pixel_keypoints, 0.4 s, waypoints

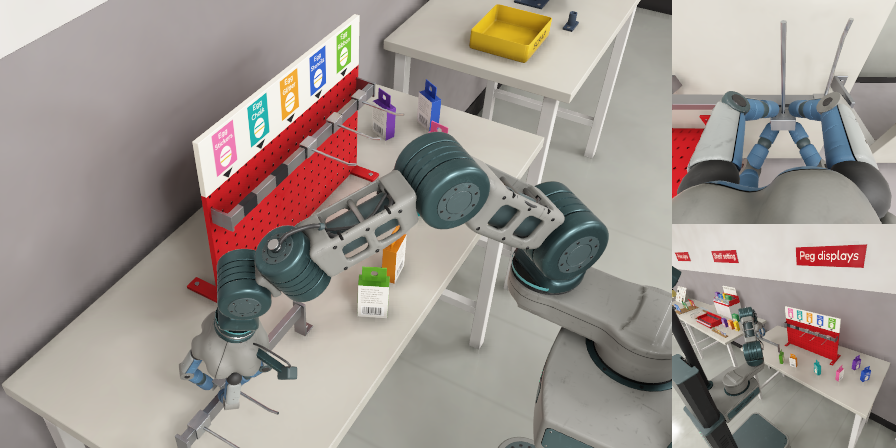R -175 242 1166, -22 63 75, -95 4 -31, 26, tips 0 -22 155, 22 0 156, 0 23 156, -23 0 156. Base. Camera 1073, 0 -74 -67

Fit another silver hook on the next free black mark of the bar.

R440517526436584523416584527t500516491i471500483m500471483r530500482 B500500500
